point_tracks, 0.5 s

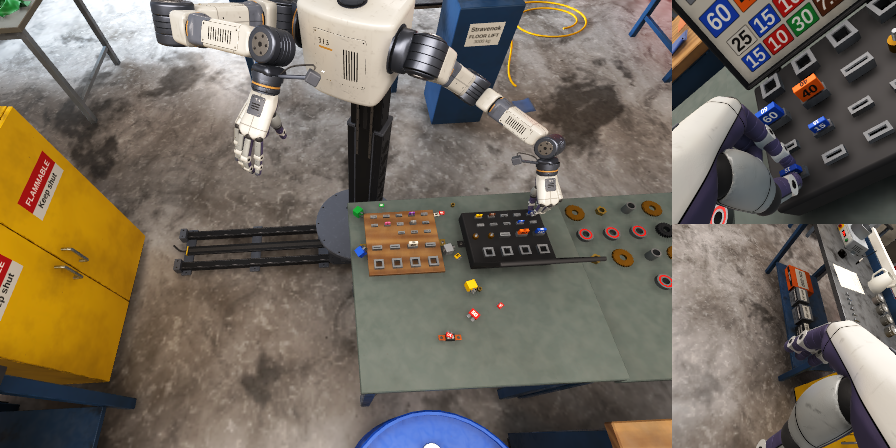R -153 -166 844, 4 50 86, -46 78 -43, 96, tips 15 -12 123, 21 106 124, 4 106 125, -13 107 122, -28 104 102. L 661 -44 1234, 4 54 84, -10 -83 54, 0, tips 15 -37 124, 16 -56 126, 6 -45 63, -10 -43 56, -22 -41 51. Base. Camera 2019, -4 -50 -86
0: (256.9, 111.0, 0.740)
1: (281.8, 134.0, 0.869)
2: (254.6, 168.8, 0.819)
3: (0.015, -0.012, 0.123)
4: (0.021, 0.106, 0.124)
5: (0.004, 0.106, 0.125)
6: (-0.013, 0.107, 0.122)
7: (-0.028, 0.104, 0.102)
10: (547.1, 187.6, 1.133)
11: (530.0, 207.4, 1.240)
12: (532.3, 212.2, 1.229)
13: (0.015, -0.037, 0.124)
14: (0.016, -0.056, 0.126)
15: (0.006, -0.045, 0.063)
16: (-0.010, -0.043, 0.056)
17: (-0.022, -0.041, 0.051)
base: (0.000, 0.000, 0.000)

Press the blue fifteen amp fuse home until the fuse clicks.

0: (257.0, 110.9, 0.741)
1: (281.9, 134.0, 0.869)
2: (254.7, 168.8, 0.819)
10: (547.5, 187.2, 1.132)
11: (529.9, 206.1, 1.240)
12: (533.0, 212.8, 1.225)
13: (0.015, -0.031, 0.124)
14: (0.015, -0.062, 0.126)
15: (0.006, -0.044, 0.071)
16: (-0.010, -0.040, 0.064)
17: (-0.022, -0.040, 0.056)
